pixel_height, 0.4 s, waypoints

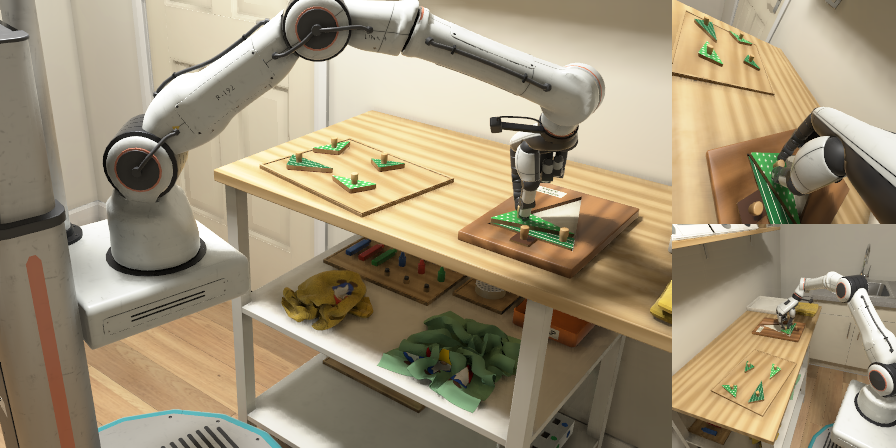R 361 584 1273, 3 100 1, 0 -1 100, 1, tips 22 51 177, 23 82 178, 9 64 89, -14 61 79, -31 59 72. Camera 639, 1 44 90, 100 -1 0

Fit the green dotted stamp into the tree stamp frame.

R521208049500500500499t501510497i501491497m500500500r500500500l501500501
